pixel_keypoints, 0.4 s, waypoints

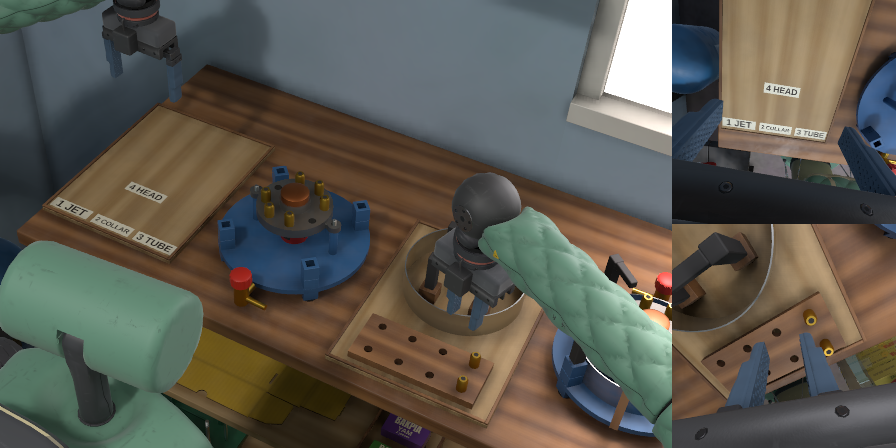R 185 127 1449, -4 72 69, 70 51 -49, 30. L -308 -231 1633, -4 73 69, 85 38 -35, 110. Camera 1188, 4 -73 -69

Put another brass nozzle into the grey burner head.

R654586503628657502656685503 L303190500
